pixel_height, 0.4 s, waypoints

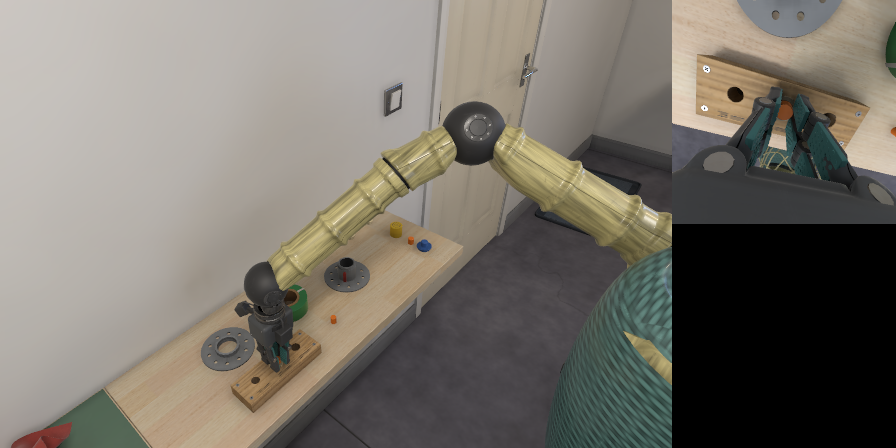R -172 863 673, -5 100 3, 68 1 74, 17. Camera 919, -3 60 80, 100 4 0

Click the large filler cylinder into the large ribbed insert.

R275359043500500500483
